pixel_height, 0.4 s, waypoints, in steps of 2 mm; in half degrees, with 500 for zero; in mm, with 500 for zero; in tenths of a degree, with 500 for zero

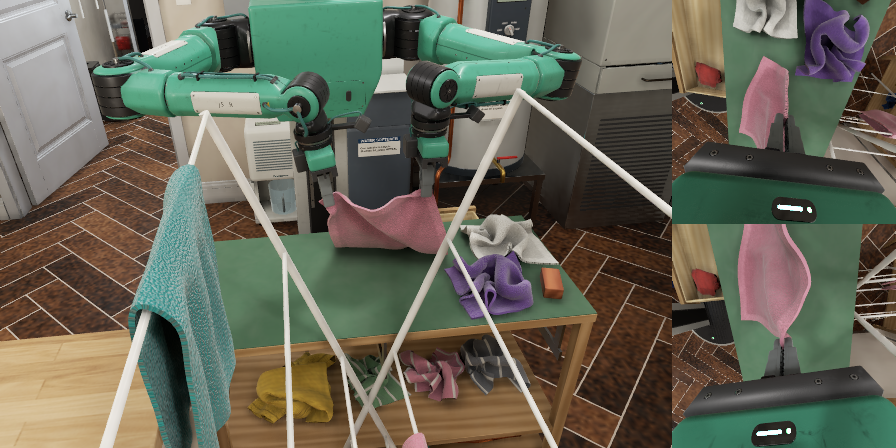R -34 505 912, 14 99 5, 19 2 -98, 3. L 157 501 930, 0 100 2, 8 2 -100, 4. Base. Camera 1531, -2 53 85, 100 4 0

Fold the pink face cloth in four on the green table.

R309184531499505506498 L414175533499500500496
